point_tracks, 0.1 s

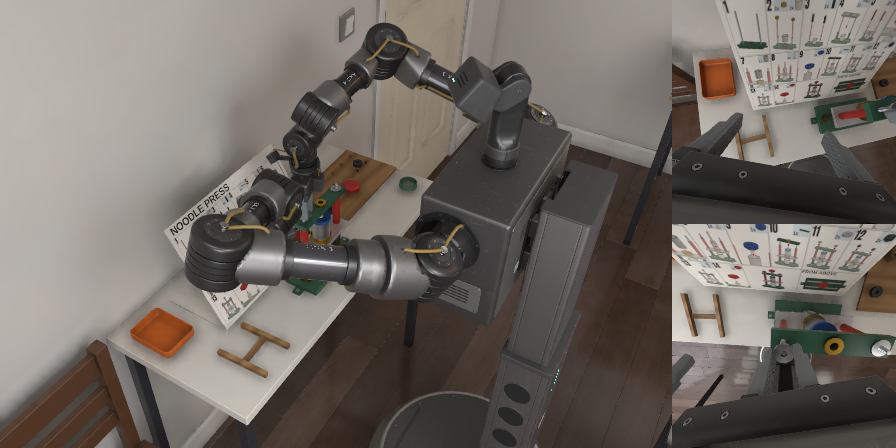R -73 -32 1666, 0 75 66, 26 -64 73, 25. L -172 69 1550, -28 40 87, 81 -39 43, 110. Base. Camera 1322, -1 -75 -66
0: (303.4, 170.0, 1.587)
1: (302.4, 215.5, 1.649)
2: (307.7, 204.0, 1.682)
10: (269.0, 232.9, 1.445)
11: (283.2, 242.1, 1.578)
12: (233.8, 265.2, 1.522)
base: (0.000, 0.000, 0.000)

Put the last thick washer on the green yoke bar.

0: (301.1, 170.6, 1.590)
1: (300.7, 214.5, 1.656)
2: (304.8, 205.8, 1.681)
10: (268.9, 232.9, 1.445)
11: (283.1, 242.1, 1.578)
12: (233.7, 265.3, 1.522)
